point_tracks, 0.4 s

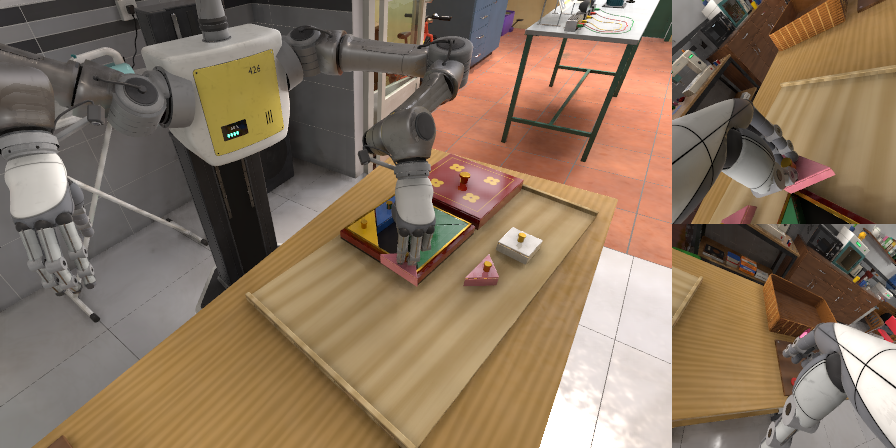R -368 43 560, 5 77 63, 36 58 -73, 104, tips 9 -10 133, 25 112 135, 6 113 135, -11 113 131. L 134 59 733, 6 79 62, -3 -61 79, 5, tips 16 -37 134, 26 -58 136, 7 -59 135, -11 -46 62. Camera 609, -5 -78 -63
0: (42.4, 183.6, 0.485)
1: (90.7, 227.3, 0.606)
2: (80.2, 280.7, 0.515)
3: (0.009, -0.010, 0.133)
4: (0.025, 0.112, 0.135)
5: (0.006, 0.113, 0.135)
6: (-0.011, 0.113, 0.131)
10: (407.9, 202.5, 0.659)
11: (403.1, 249.0, 0.743)
12: (405.4, 257.9, 0.723)
13: (0.016, -0.037, 0.134)
14: (0.026, -0.058, 0.136)
15: (0.007, -0.059, 0.135)
16: (-0.011, -0.046, 0.062)

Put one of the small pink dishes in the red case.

0: (42.7, 183.8, 0.485)
1: (90.9, 227.4, 0.606)
2: (80.4, 280.8, 0.515)
5: (0.007, 0.113, 0.135)
10: (407.8, 184.1, 0.710)
11: (403.1, 230.2, 0.792)
12: (404.7, 236.4, 0.776)
13: (0.016, -0.044, 0.132)
14: (0.025, -0.053, 0.135)
15: (0.007, -0.057, 0.134)
16: (-0.011, -0.046, 0.063)
